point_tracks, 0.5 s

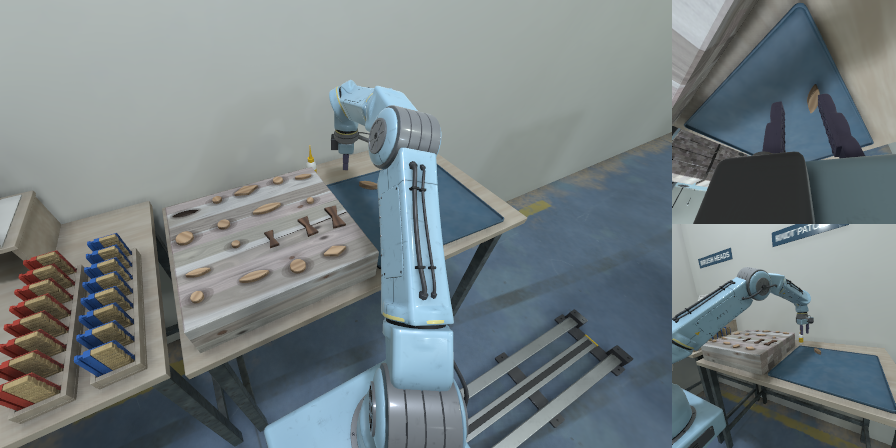R 29 -178 895, 0 70 71, 4 -71 70, 34. Base. Camera 629, 0 -71 -71
0: (345.7, 127.1, 0.810)
1: (344.5, 169.4, 0.876)
2: (344.8, 159.1, 0.914)
base: (0.000, 0.000, 0.000)

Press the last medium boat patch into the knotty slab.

0: (369.3, 140.4, 0.867)
1: (364.5, 179.0, 0.933)
2: (367.7, 169.3, 0.970)
